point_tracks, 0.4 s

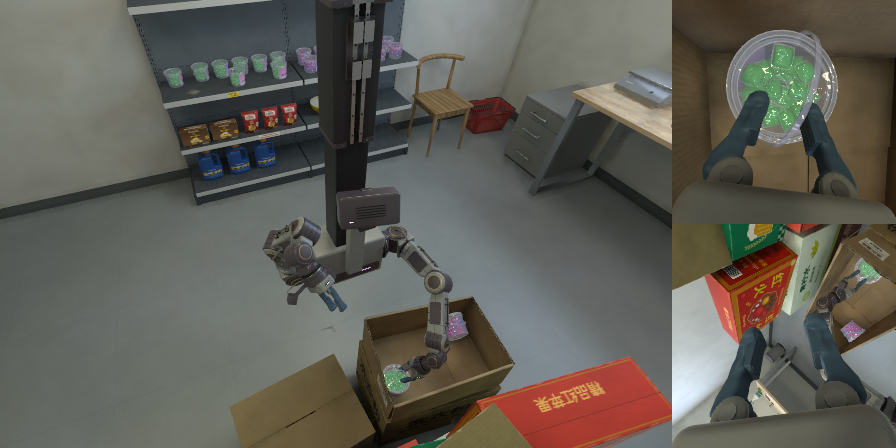R 1 223 963, 56 80 20, -55 18 82, 34. L 268 596 1395, -56 59 59, -3 -72 70, 26. Base. Camera 1944, 0 -70 -72
0: (310.2, 270.6, 0.939)
1: (341.0, 304.7, 0.941)
2: (330.1, 304.5, 0.985)
10: (424.0, 362.8, 1.325)
11: (401.7, 367.7, 1.411)
12: (403.6, 379.5, 1.379)
base: (0.000, 0.000, 0.000)

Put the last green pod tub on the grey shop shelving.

0: (310.2, 270.6, 0.939)
1: (341.0, 304.6, 0.941)
2: (330.1, 304.4, 0.985)
10: (418.1, 363.0, 1.321)
11: (396.6, 370.8, 1.399)
12: (397.2, 375.9, 1.385)
